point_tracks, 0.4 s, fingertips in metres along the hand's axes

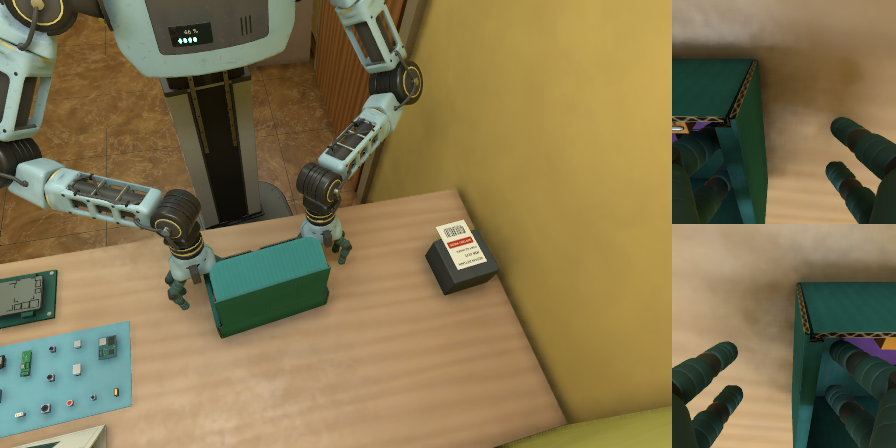R -275 139 890, -1 70 71, 93 -26 27, 64, tips 18 -40 131, 19 40 131, -19 40 131, -19 -40 131. L -32 78 968, -1 70 72, 93 -26 26, 64, tips 19 40 131, 19 -40 131, -19 -41 131, -19 40 131. Base. Camera 915, 11 -50 -86
0: (188.8, 252.4, 0.805)
1: (181.4, 296.5, 0.879)
2: (222.2, 284.2, 0.902)
3 thumb: (0.018, -0.040, 0.131)
4 index: (0.019, 0.040, 0.131)
5 middle: (-0.019, 0.040, 0.131)
6 ring: (-0.019, -0.040, 0.131)
10: (319.7, 220.3, 0.882)
11: (338.0, 252.5, 0.979)
12: (302.9, 263.0, 0.957)
13 thumb: (0.019, 0.040, 0.131)
14 index: (0.019, -0.040, 0.131)
15 middle: (-0.019, -0.041, 0.131)
16 ring: (-0.019, 0.040, 0.131)
base: (0.000, 0.000, 0.000)

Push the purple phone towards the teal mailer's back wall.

0: (193.3, 259.7, 0.831)
1: (186.5, 301.9, 0.905)
2: (225.7, 289.5, 0.928)
10: (318.0, 226.8, 0.900)
11: (336.0, 257.9, 0.997)
12: (301.7, 268.3, 0.975)
